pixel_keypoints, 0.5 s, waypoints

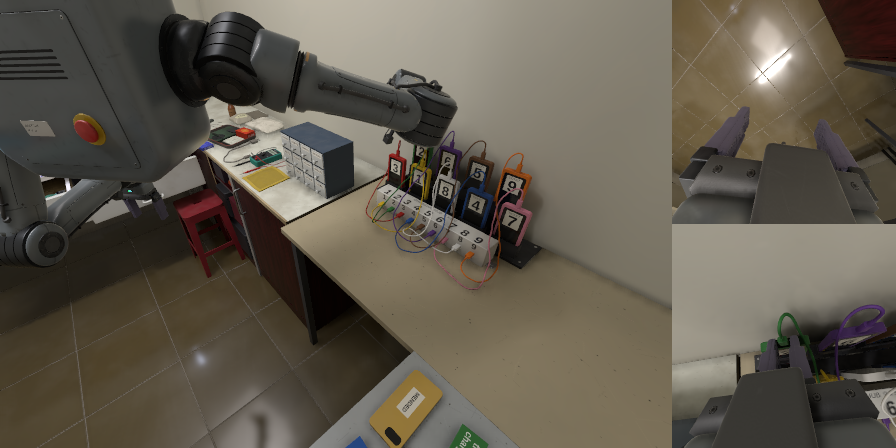R 296 -299 1051, 60 26 76, 62 46 -64, 18. L -630 -34 1044, 5 78 62, 98 7 -18, 94. Base. Camera 672, -5 -78 -62

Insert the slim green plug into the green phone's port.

R564329465573355476588362459 L299438500
